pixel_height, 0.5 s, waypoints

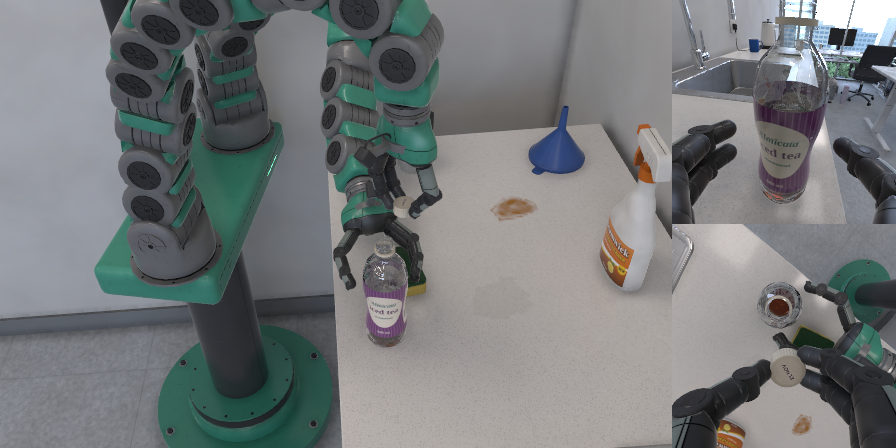R 60 609 721, 0 100 0, -67 0 74, 20, tips 0 -18 144, 12 19 146, -12 20 146. L 26 755 723, 15 26 -95, -99 -1 -16, 85, tips 0 53 145, 12 -49 146, -12 -50 146. Camera 861, -4 66 75, 100 6 0

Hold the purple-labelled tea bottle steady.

R405202253500500500485t500529485i500474489m500473488 L386288107500499500467t500487500i500521500m500522500
